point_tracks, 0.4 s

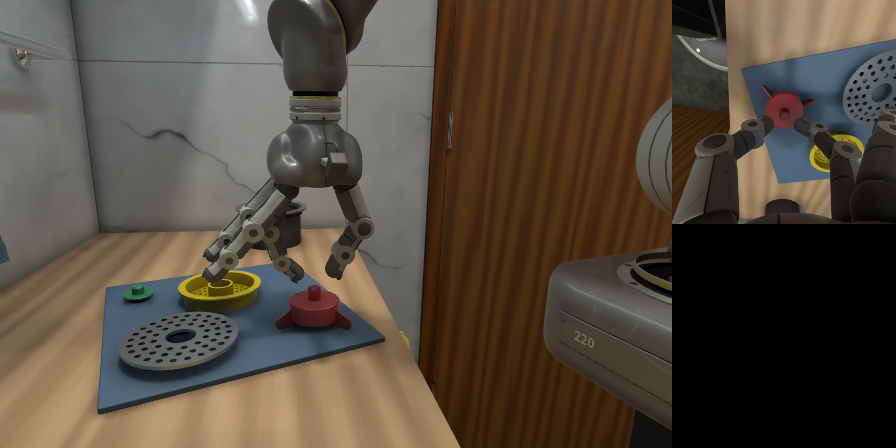R -27 50 546, -2 96 28, -97 5 -23, 27, tips 0 -26 176, 30 123 159, 0 24 178, -30 125 157. Base. Camera 262, 0 -97 -23
0: (314.1, 168.6, 0.513)
1: (331.7, 261.2, 0.551)
2: (295.5, 263.8, 0.541)
3: (0.000, -0.026, 0.176)
4: (0.030, 0.123, 0.159)
5: (0.000, 0.024, 0.178)
6: (-0.030, 0.125, 0.157)
base: (0.000, 0.000, 0.000)

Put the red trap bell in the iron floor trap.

0: (313.5, 181.3, 0.516)
1: (331.2, 272.5, 0.554)
2: (294.8, 275.3, 0.544)
4: (0.030, 0.125, 0.157)
